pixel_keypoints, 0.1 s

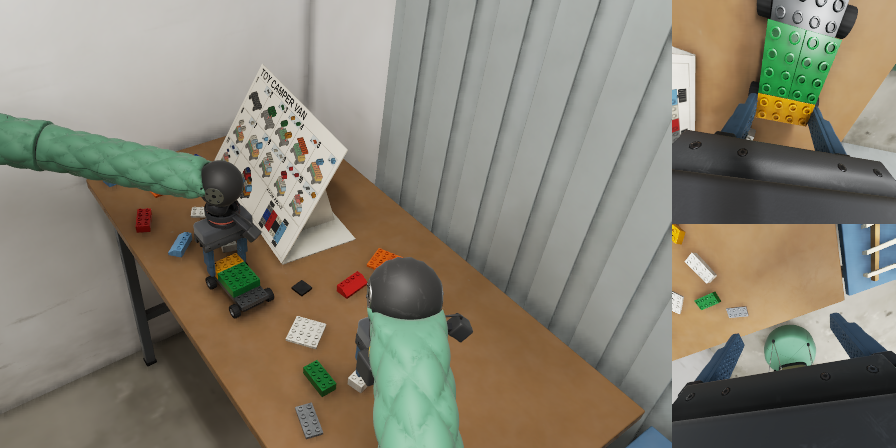R 67 240 861, -5 76 65, 46 59 -66, 110. L -231 82 1339, -5 76 64, -80 36 -49, 62. Base. Camera 993, 5 -76 -65

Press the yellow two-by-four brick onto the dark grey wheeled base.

R558678500 L387491500370570498409543503 B500500500
